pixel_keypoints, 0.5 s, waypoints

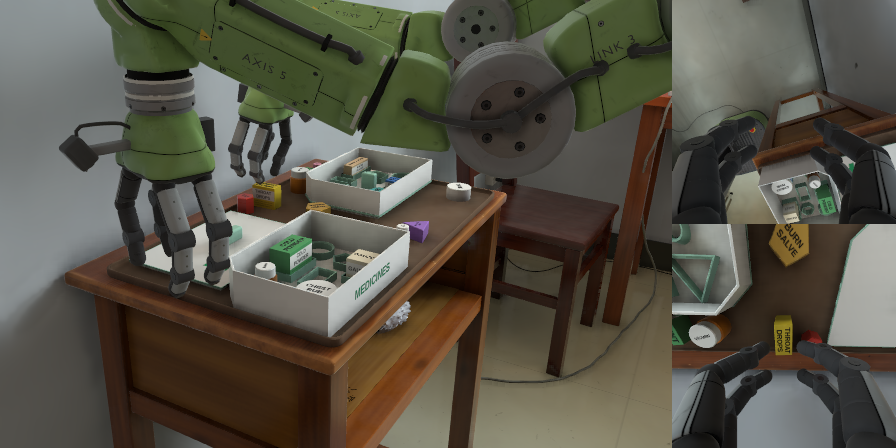R -131 -93 1127, -17 88 44, -45 33 -83, 29, tips 18 -23 146, 18 22 147, -18 23 147, -18 -22 146. L -156 36 644, -2 93 37, -65 -29 70, 64, tips 18 40 147, 18 -40 147, -18 -40 146, -18 40 146. Base. Camera 405, 2 -93 -37

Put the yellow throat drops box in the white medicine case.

R431334508431429509413441505t500501500i500498500m500498500r500501500 L328374500t500500500m500500500r500500500
